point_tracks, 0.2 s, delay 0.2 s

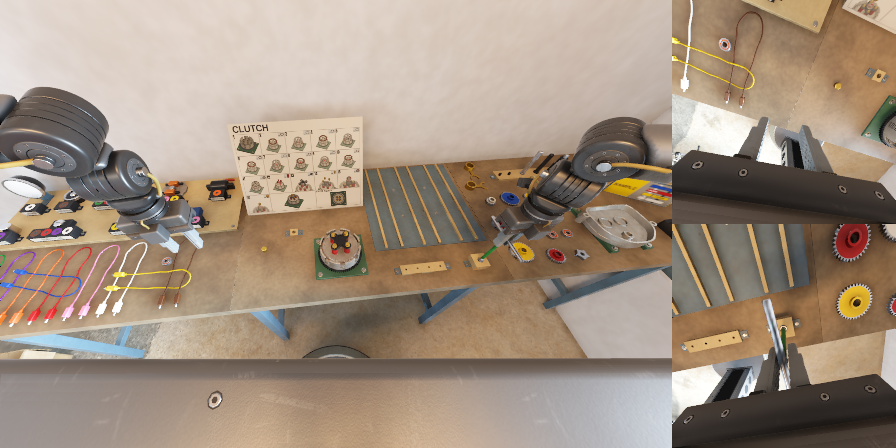R 443 45 595, 0 58 81, 99 -10 7, 13. L -345 47 515, 0 58 81, 98 -18 13, 43. Base. Head 0 54. Camera 640, 0 -58 -81
0: (534.5, 211.8, 0.498)
1: (496.0, 240.6, 0.594)
2: (507.7, 239.3, 0.596)
10: (149.8, 210.8, 0.418)
11: (199.3, 240.8, 0.519)
12: (170.3, 246.1, 0.511)
base: (0.000, 0.000, 0.000)
head: (-0.001, 0.948)

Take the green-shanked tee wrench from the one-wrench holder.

0: (537.0, 209.2, 0.491)
1: (499.8, 238.6, 0.587)
2: (507.1, 237.8, 0.589)
10: (149.8, 210.8, 0.418)
11: (199.2, 240.8, 0.519)
12: (170.2, 246.1, 0.511)
